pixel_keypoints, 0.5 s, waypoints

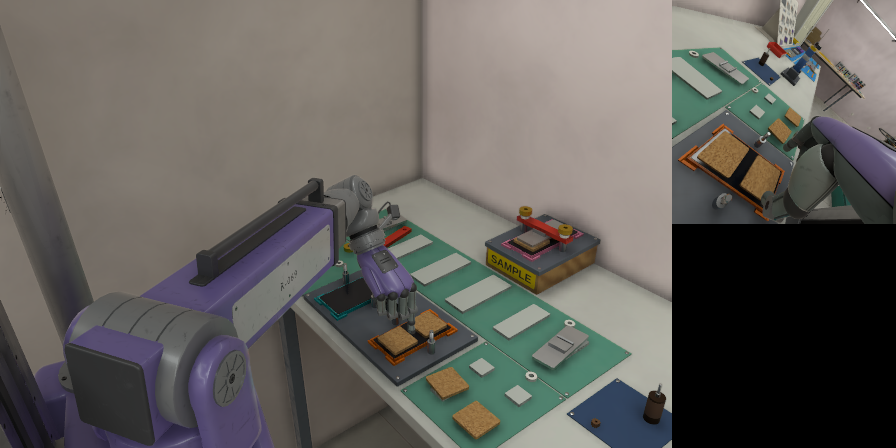R 111 166 1075, 7 86 50, 55 38 -74, 37, tips 15 9 122, 15 86 123, 7 36 86, -9 31 78, -18 32 70. Base. Camera 766, -7 -86 -50

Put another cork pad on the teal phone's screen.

R559532486552606485569627488t500499500i500500500m500500500r500500500l500500500
